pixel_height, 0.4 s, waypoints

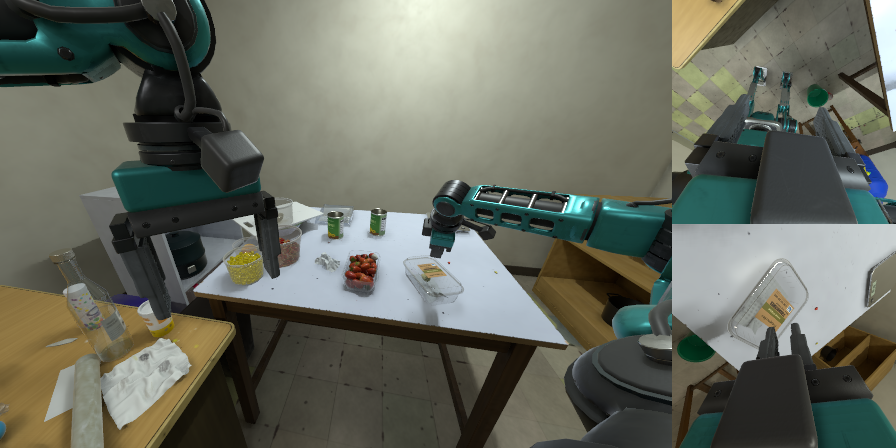R 283 324 545, 19 86 47, 33 -51 80, 21. L -120 151 191, 0 100 0, 82 0 57, 94. Camera 483, 0 41 91, 100 0 0

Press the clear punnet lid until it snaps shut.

R437244184499500500554 L221279332
